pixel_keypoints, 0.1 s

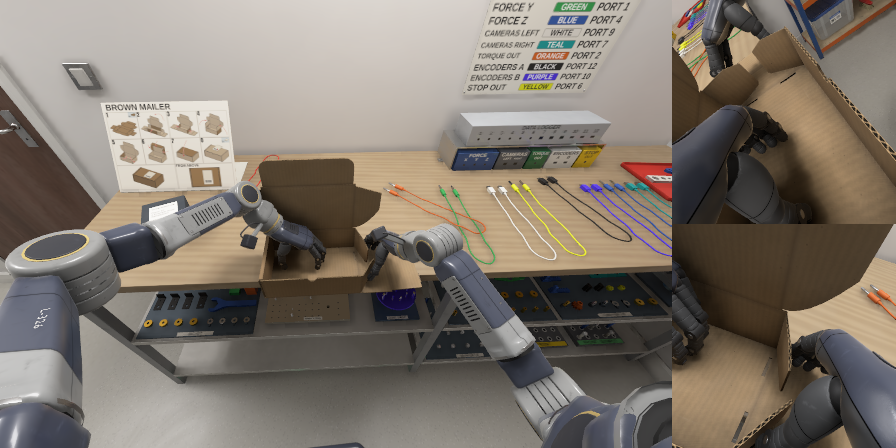R 84 95 703, -42 67 61, -6 -69 72, 86, tips 13 -3 124, 20 97 126, 4 98 125, -12 100 121, -28 100 105. L -93 110 712, 2 78 63, -100 5 -4, 73, tips 14 -2 124, 21 -89 125, 4 -90 124, -13 -90 122, -28 -92 108. Base. Head -5 44. Camera 1471, 0 -72 -70

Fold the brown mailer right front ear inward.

R553507503532574507527531499t502504502i500499500m500498500r500493500l501496502 L460514512448566509480563509t501497501i500500500m500500501r500500500l500500500 B500500500
